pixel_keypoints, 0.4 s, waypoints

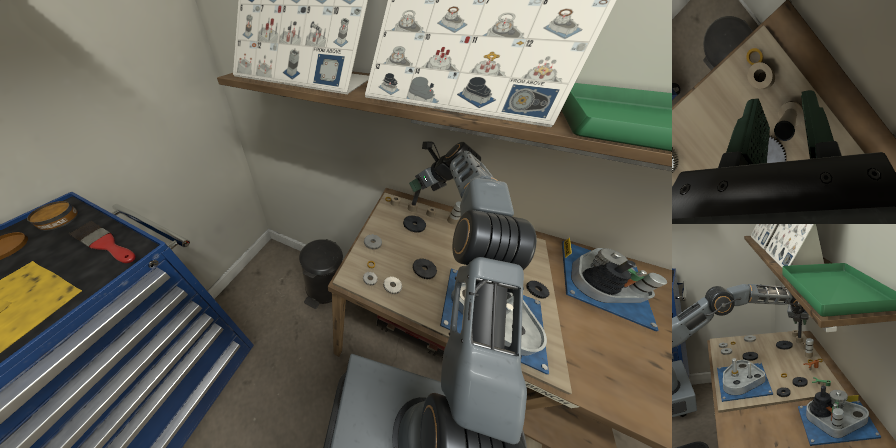R 298 -144 808, -31 21 93, 84 -39 37, 33. Base. Camera 1408, 0 -69 -72

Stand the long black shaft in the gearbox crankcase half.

R606417500579441507583438492 B500500500
